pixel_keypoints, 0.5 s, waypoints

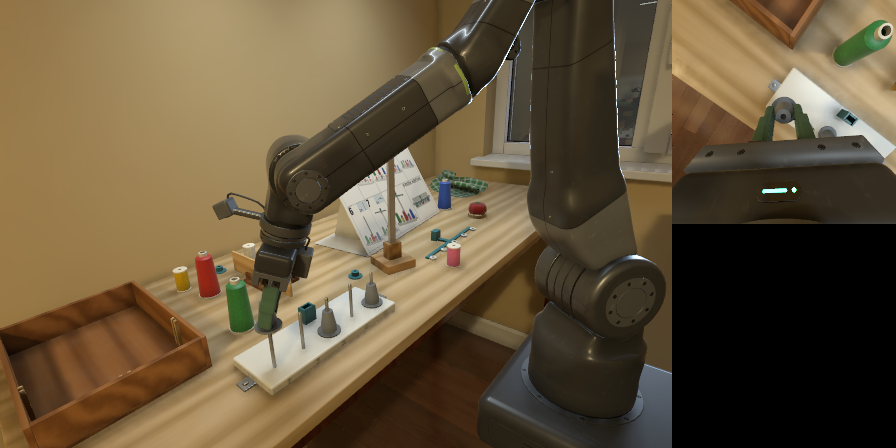R -100 132 574, -22 92 33, 5 -33 94, 27. Base. Camera 419, -7 -94 -33

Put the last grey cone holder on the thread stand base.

R447545515432658536435646492 B500500500
